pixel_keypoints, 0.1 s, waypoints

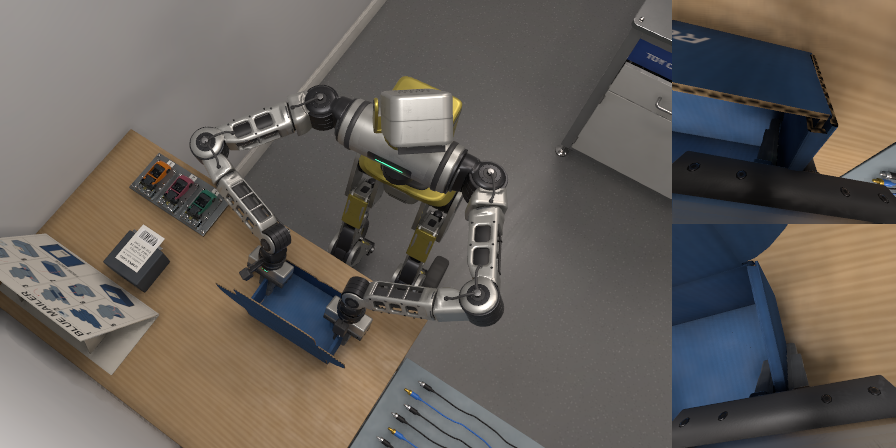R -185 172 1656, -19 65 73, -83 -50 23, 10. L 12 294 1604, -17 64 75, 83 50 -24, 14. Base. Camera 1615, -3 -38 -92

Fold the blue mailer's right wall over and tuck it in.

R435559513436603513425592514 L513632506508673506499664505 B500500500
